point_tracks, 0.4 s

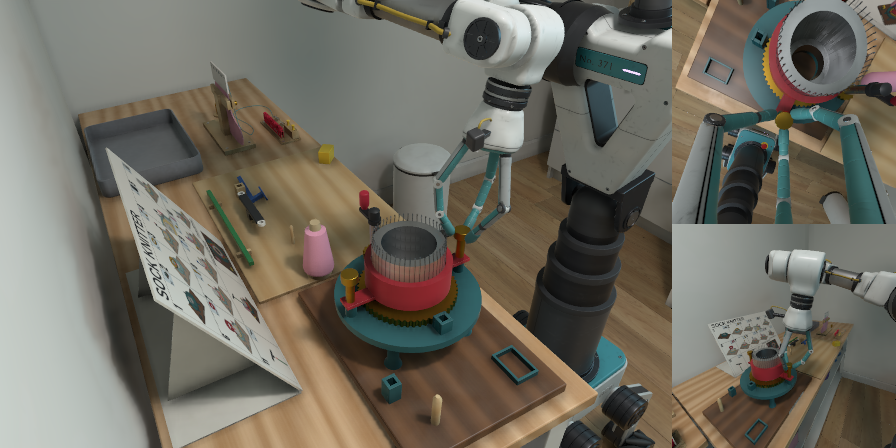R 198 10 802, -15 86 49, -42 -51 75, 21, tips 0 -17 199, 15 8 199, -14 8 198. Base. Camera 648, -5 -81 -58
0: (484.4, 158.8, 0.743)
1: (470.0, 236.4, 0.787)
2: (454.1, 222.9, 0.818)
3: (0.000, -0.017, 0.199)
4: (0.015, 0.008, 0.199)
5: (-0.014, 0.008, 0.198)
base: (0.000, 0.000, 0.000)

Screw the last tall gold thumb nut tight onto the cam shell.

0: (484.3, 158.9, 0.743)
1: (459.7, 232.8, 0.792)
2: (464.6, 226.6, 0.813)
3: (0.000, -0.006, 0.196)
4: (0.000, 0.002, 0.194)
5: (-0.003, -0.001, 0.195)
